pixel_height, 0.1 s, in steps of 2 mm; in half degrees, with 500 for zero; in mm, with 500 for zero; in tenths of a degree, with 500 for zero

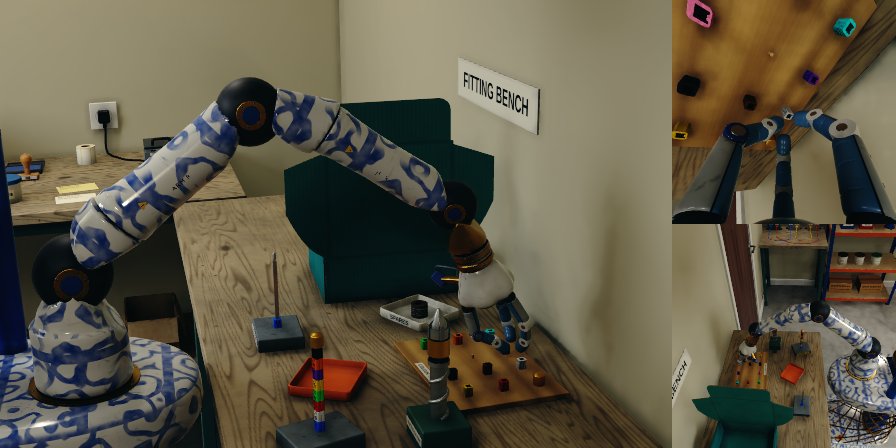R 251 646 1444, 37 92 10, 89 -38 25, 17, tips 0 -9 146, 18 10 146, -18 10 147. Base. Camera 1554, -1 30 96, 100 3 0

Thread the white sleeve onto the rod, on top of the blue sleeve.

R508343452500500500499i500500500m500500500 B500500500
